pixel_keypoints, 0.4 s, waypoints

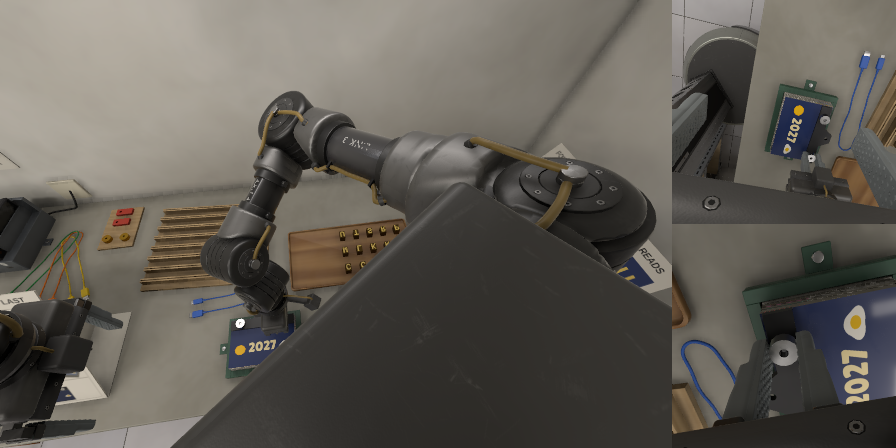R -128 222 661, 0 56 83, 15 82 -55, 20. L -319 195 371, 0 56 83, -14 -82 55, 110. Base. Head -44 56. Camera 736, 0 -56 -83

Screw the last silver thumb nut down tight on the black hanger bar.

R436613500448620506442655494 L174695499277643499244807500 B500500501
